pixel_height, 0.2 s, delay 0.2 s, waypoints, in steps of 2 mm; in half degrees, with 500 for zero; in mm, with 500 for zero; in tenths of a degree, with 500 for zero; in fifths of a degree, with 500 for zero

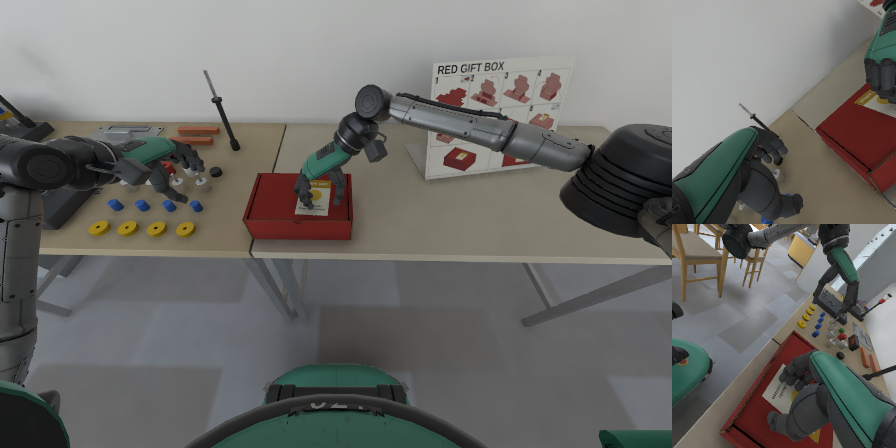R -29 375 347, 3 100 -8, -100 3 -9, 46, tips 15 18 124, 21 76 125, 3 80 127, -12 77 122, -28 78 110. L -299 313 346, 5 97 26, -16 26 -95, 60, tips 15 -9 124, 21 -84 126, 3 -85 126, -13 -85 122, -27 -87 110. Base. Head 0 45. Camera 1276, 0 80 60, 100 0 0

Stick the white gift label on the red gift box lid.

R326188470500500501515t500492500i500508500m500504498r500508500l500509499 L188181481500500500501t500500500i500500500m500500500r500500500l500500500 B500501500
